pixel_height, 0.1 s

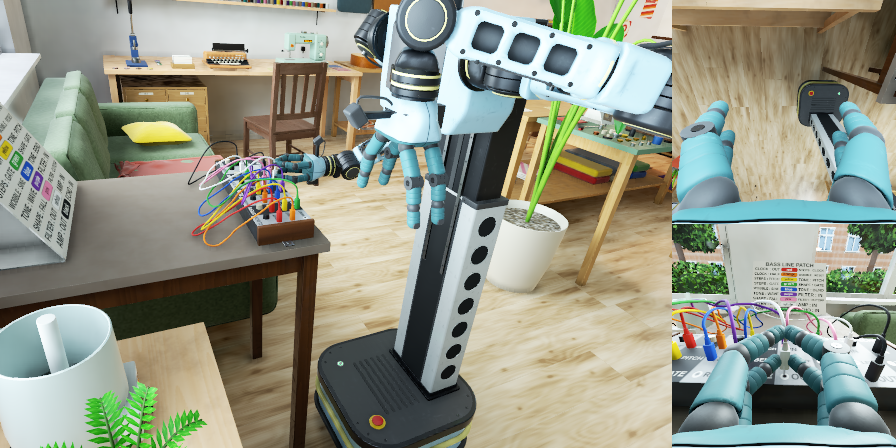R -125 436 1159, -90 -3 -43, -43 -4 90, 0, tips 18 -5 132, 19 7 131, -19 11 131, -19 -10 131. L 103 234 554, 0 100 0, -43 0 90, 112, tips 19 66 131, 19 -66 131, -19 -66 131, -19 66 131. Base. Camera 525, 4 46 89, 100 -8 0

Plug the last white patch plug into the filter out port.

R278168088500500500500t500523486i500468479m500469482r500531481 L397195291
